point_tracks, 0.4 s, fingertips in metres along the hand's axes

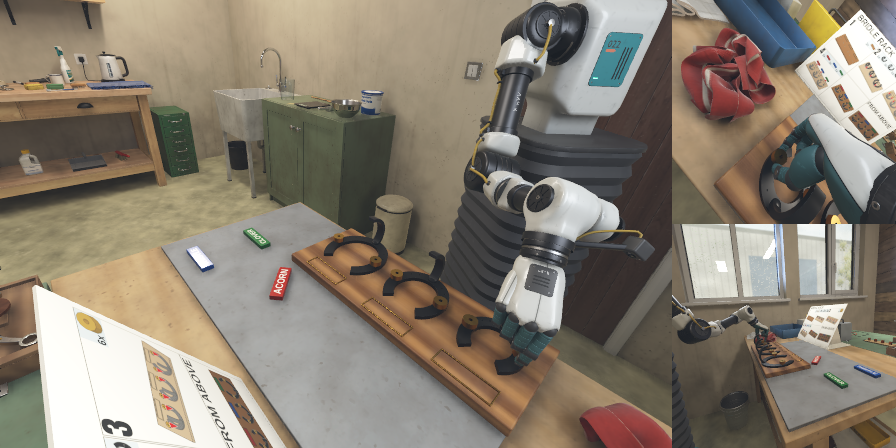R 280 190 482, -5 86 50, -49 42 -76, 10, tips 15 29 124, 15 63 125, 7 45 64, -10 43 56, -22 42 51. Base. Camera 447, 5 -87 -50
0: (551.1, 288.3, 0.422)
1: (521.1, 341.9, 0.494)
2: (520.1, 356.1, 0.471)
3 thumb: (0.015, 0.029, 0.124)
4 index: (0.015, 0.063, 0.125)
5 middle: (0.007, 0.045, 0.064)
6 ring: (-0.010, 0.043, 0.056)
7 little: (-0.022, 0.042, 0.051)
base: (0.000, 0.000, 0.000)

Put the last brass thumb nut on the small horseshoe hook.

0: (551.4, 288.3, 0.422)
1: (522.3, 344.6, 0.489)
2: (519.3, 353.1, 0.475)
3 thumb: (0.016, 0.036, 0.122)
4 index: (0.016, 0.056, 0.123)
7 little: (-0.021, 0.041, 0.051)
